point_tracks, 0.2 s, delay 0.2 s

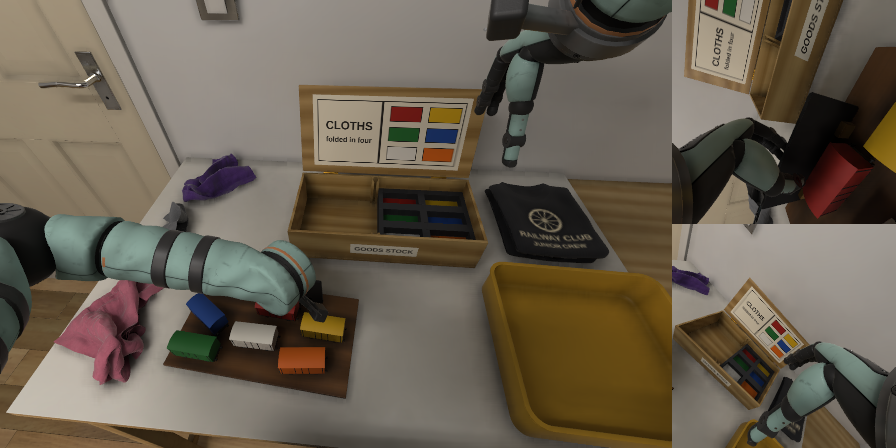R 167 -99 326, 1 68 73, 9 -73 68, 81, tips 13 -10 103, 18 89 104, 3 90 105. L -115 102 582, -41 57 71, -16 72 -67, 30, tips 13 -18 105, 18 -61 105, 3 -61 106. Base. Head 5 38. Camera 563, -1 -68 -73
0: (552.8, -15.2, 0.239)
1: (510.1, 155.7, 0.292)
2: (484.4, 104.9, 0.360)
3: (0.013, -0.010, 0.103)
4: (0.018, 0.089, 0.104)
5: (0.003, 0.090, 0.105)
10: (292.9, 244.0, 0.496)
11: (268.7, 289.7, 0.565)
12: (276.7, 267.0, 0.599)
13: (0.013, -0.018, 0.105)
14: (0.018, -0.061, 0.105)
15: (0.003, -0.061, 0.106)
base: (0.000, 0.000, 0.000)
head: (0.088, 0.664)

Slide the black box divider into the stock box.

0: (552.6, -15.2, 0.239)
1: (510.1, 155.7, 0.292)
2: (484.3, 105.0, 0.360)
10: (293.0, 244.2, 0.497)
11: (269.8, 287.0, 0.569)
12: (276.0, 269.6, 0.595)
13: (0.013, -0.024, 0.105)
14: (0.018, -0.056, 0.105)
15: (0.003, -0.055, 0.105)
